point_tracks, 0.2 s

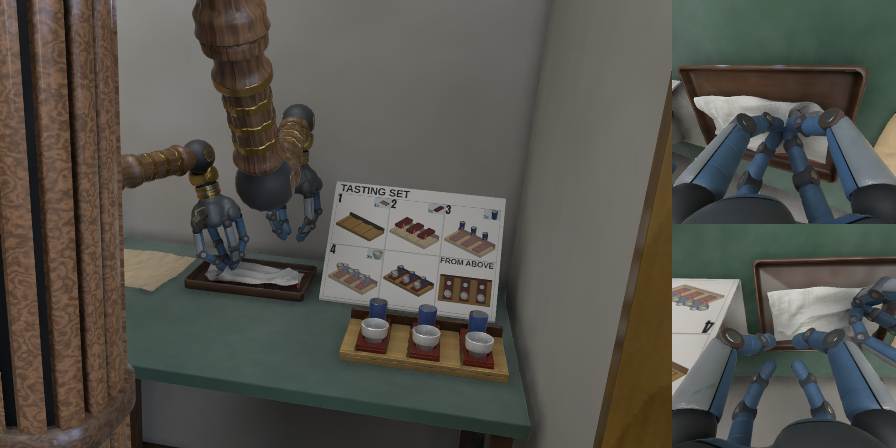R -107 20 1615, -6 96 29, -58 -27 77, 40, tips 0 -30 179, 30 0 179, 0 30 179, -30 0 179. L -270 101 1615, 24 94 23, -79 32 -52, 8, tips 0 18 175, 14 0 177, 4 -10 173, -4 4 181. Base. Camera 617, 6 -96 -28
0: (294.8, 184.9, 1.581)
1: (299.3, 234.1, 1.592)
2: (286.8, 227.6, 1.638)
3: (0.000, -0.030, 0.179)
4: (0.030, 0.000, 0.179)
5: (0.000, 0.030, 0.179)
6: (-0.030, 0.000, 0.179)
10: (215.6, 217.9, 1.587)
11: (223.9, 264.5, 1.607)
12: (233.7, 260.5, 1.622)
13: (0.000, 0.018, 0.175)
14: (0.014, 0.000, 0.177)
15: (0.004, -0.010, 0.173)
16: (-0.004, 0.004, 0.181)
base: (0.000, 0.000, 0.000)

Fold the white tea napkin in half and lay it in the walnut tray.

5: (0.000, 0.031, 0.179)
10: (214.3, 215.8, 1.577)
11: (223.2, 262.3, 1.600)
12: (230.2, 259.6, 1.610)
13: (0.000, 0.001, 0.163)
14: (-0.020, 0.000, 0.151)
15: (0.000, 0.016, 0.153)
16: (0.041, 0.000, 0.146)
